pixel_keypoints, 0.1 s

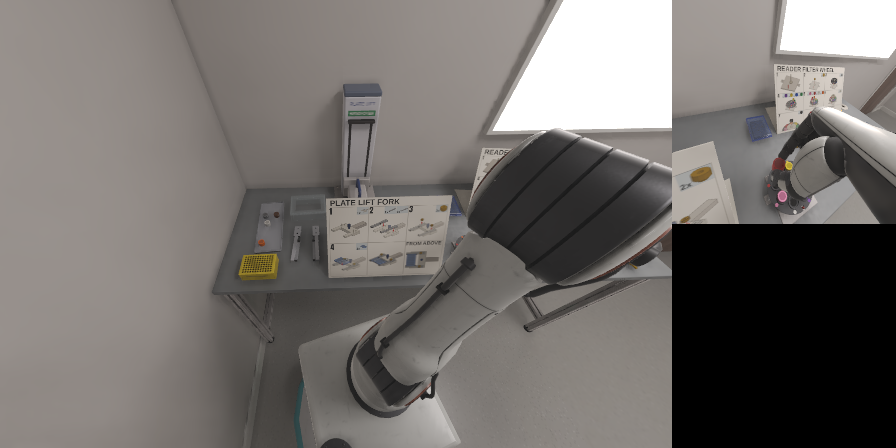R 488 -21 756, -28 42 86, 71 -52 48, 9, tips 22 45 176, 22 86 178, 10 64 90, -14 61 80, -31 59 73. Base. Camera 767, 0 -65 -76

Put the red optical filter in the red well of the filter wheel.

R671479553639505552641500544t501509498i501491497m500500500r500500500l501500500 B500500500
